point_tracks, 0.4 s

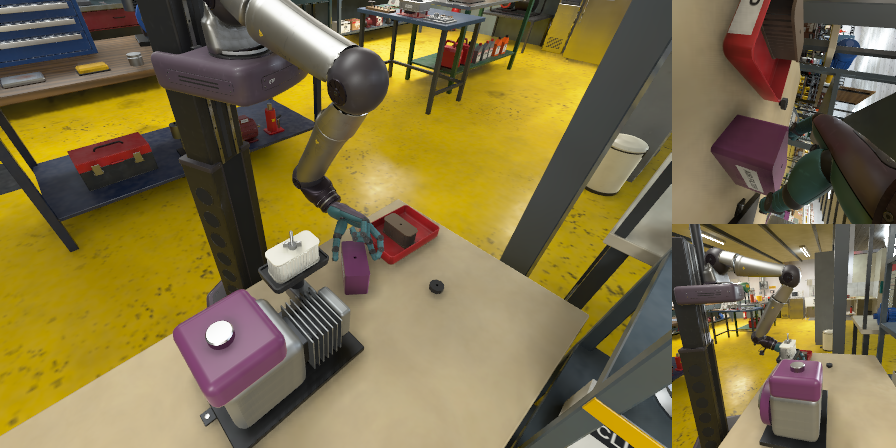R 50 78 820, 5 97 -22, 100 -4 6, 88, tips 15 -5 124, 23 95 127, 6 101 125, -10 41 66, -21 39 59. Base. Camera 674, 1 -75 -67
0: (351.9, 207.8, 0.847)
1: (333.5, 255.1, 0.816)
2: (376.3, 253.1, 0.823)
3: (0.015, -0.005, 0.124)
4: (0.023, 0.095, 0.127)
5: (0.006, 0.101, 0.125)
6: (-0.010, 0.041, 0.066)
7: (-0.021, 0.039, 0.059)
base: (0.000, 0.000, 0.000)

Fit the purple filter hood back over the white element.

0: (351.8, 213.8, 0.852)
1: (335.4, 261.0, 0.822)
2: (374.3, 259.1, 0.828)
3: (0.016, 0.007, 0.126)
4: (0.023, 0.098, 0.126)
5: (0.006, 0.093, 0.125)
6: (-0.010, 0.041, 0.065)
